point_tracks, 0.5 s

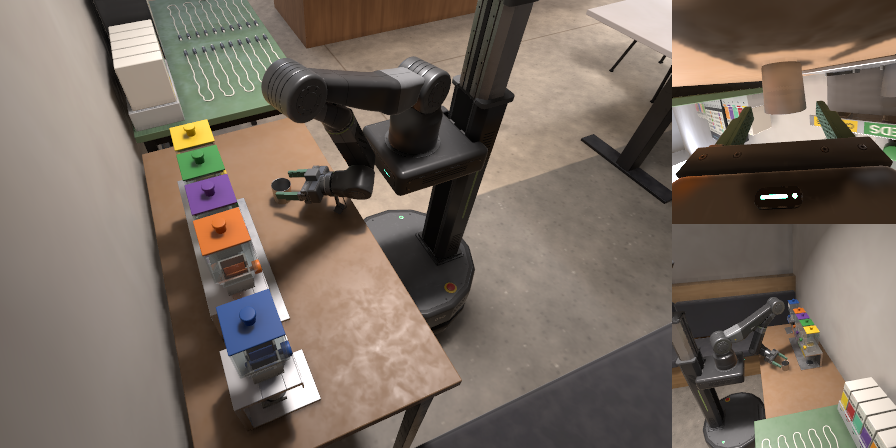R -143 -114 1222, -92 -3 40, -29 72 -63, 84. Base. Camera 912, -1 -65 -76
0: (323.3, 183.1, 1.174)
1: (292.1, 172.1, 1.254)
2: (279.0, 195.7, 1.189)
base: (0.000, 0.000, 0.000)

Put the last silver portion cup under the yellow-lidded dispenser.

0: (317.7, 190.1, 1.200)
1: (287.4, 178.9, 1.280)
2: (274.3, 202.4, 1.215)
